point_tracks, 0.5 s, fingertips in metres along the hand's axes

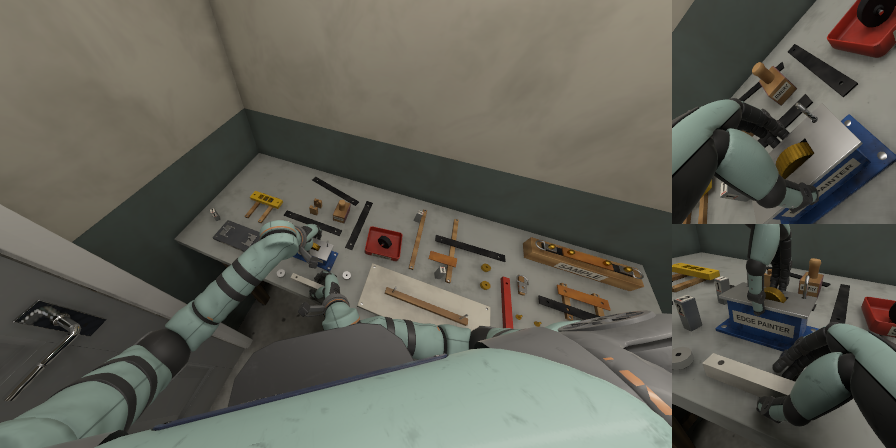R -59 176 643, -59 24 77, 39 -75 53, 27, tips 13 19 104, 18 59 105, 4 59 105. L -69 65 671, 3 57 82, -37 77 -52, 51, tips 12 -7 104, 17 -71 105, 3 -71 105. Base. Head -12 53. Camera 644, 0 -58 -81
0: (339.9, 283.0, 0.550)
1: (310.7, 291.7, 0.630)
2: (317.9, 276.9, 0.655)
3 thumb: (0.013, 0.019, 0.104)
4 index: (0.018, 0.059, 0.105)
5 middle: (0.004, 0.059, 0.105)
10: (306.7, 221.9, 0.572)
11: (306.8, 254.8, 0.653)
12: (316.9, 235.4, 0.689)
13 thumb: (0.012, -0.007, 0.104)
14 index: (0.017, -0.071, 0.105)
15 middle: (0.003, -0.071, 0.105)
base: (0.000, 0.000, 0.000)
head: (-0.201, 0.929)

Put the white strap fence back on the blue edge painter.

0: (340.0, 283.1, 0.551)
1: (311.5, 290.4, 0.633)
2: (317.3, 278.6, 0.654)
3 thumb: (0.013, 0.023, 0.104)
4 index: (0.018, 0.052, 0.106)
5 middle: (0.004, 0.055, 0.105)
10: (306.7, 222.0, 0.573)
11: (306.8, 255.1, 0.653)
12: (317.0, 235.4, 0.690)
13 thumb: (0.012, -0.006, 0.104)
14 index: (0.017, -0.072, 0.105)
15 middle: (0.003, -0.072, 0.105)
